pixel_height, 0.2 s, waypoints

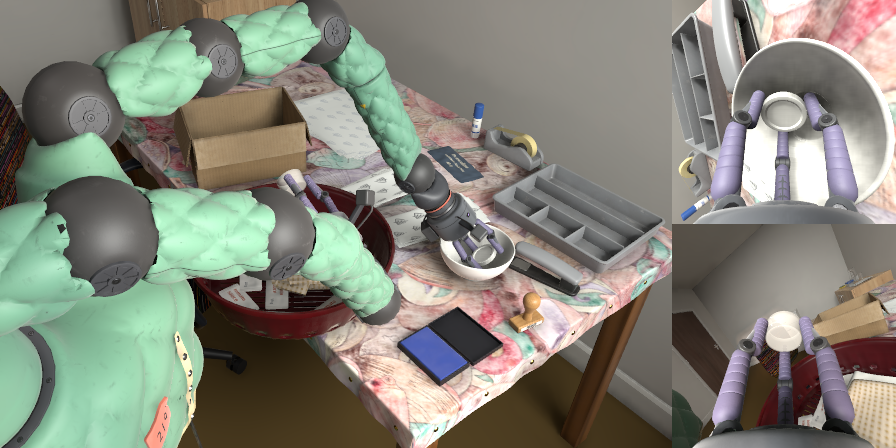R -61 623 900, -55 -34 77, 82 -1 58, 42. L 310 846 987, 64 77 -6, -46 32 -83, 52. Camera 886, 1 61 79, 100 -1 0

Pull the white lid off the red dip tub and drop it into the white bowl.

R294187263500500500490 L483254040500500500514
